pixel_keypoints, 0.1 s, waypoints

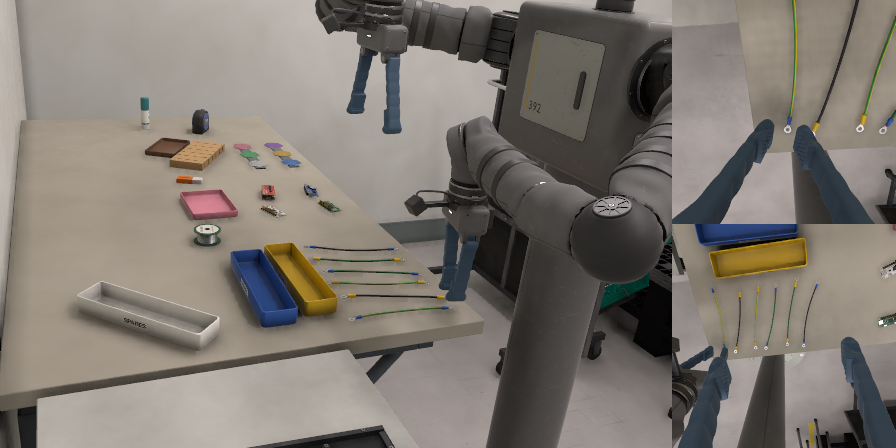R 66 -190 1192, -8 92 38, -42 -38 82, 124. L 200 109 1150, -7 92 38, -15 -39 91, 24. Camera 1372, 8 -92 -38

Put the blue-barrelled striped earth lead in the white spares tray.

R543236500 L624510509610595509618614509
